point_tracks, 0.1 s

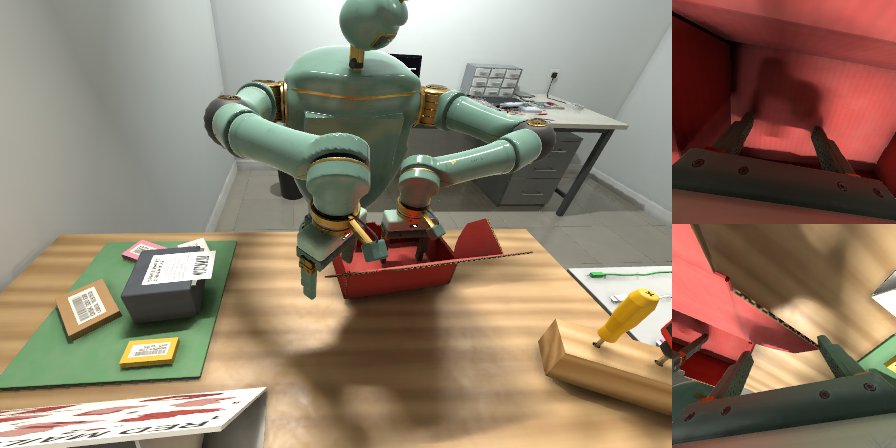R -11 83 521, -7 73 68, -62 50 -60, 90. L 156 77 727, -5 81 58, -99 5 -15, 80. Base. Camera 498, 5 -81 -59
0: (333.1, 220.1, 0.439)
1: (347.7, 253.4, 0.554)
2: (306.8, 292.0, 0.488)
10: (410.0, 213.4, 0.658)
11: (380.1, 256.5, 0.720)
12: (420.0, 253.9, 0.735)
base: (0.000, 0.000, 0.000)

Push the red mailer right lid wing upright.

0: (333.8, 221.3, 0.439)
1: (348.2, 254.2, 0.554)
2: (307.5, 292.9, 0.489)
10: (409.3, 216.3, 0.662)
11: (379.7, 258.9, 0.724)
12: (419.4, 256.2, 0.739)
